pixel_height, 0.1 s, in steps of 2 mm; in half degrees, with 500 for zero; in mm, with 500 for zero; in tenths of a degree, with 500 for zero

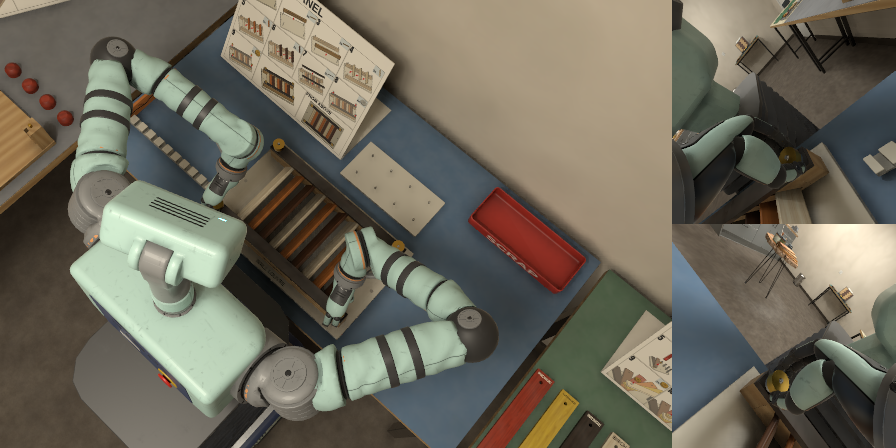R 76 1398 271, 0 100 -1, -53 0 -85, 18, tips 8 25 103, 20 55 105, 6 55 104. L -195 1399 513, 0 100 0, 55 1 83, 17, tips 19 -24 104, 20 -54 105, 4 -53 104. Base. Camera 2305, 5 95 32, 100 -5 0

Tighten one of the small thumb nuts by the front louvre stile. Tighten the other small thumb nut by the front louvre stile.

R337311453501524501485t509523491i497488496m499491496 L217203453500518500485t493476491i498514495m500507497 B500500500
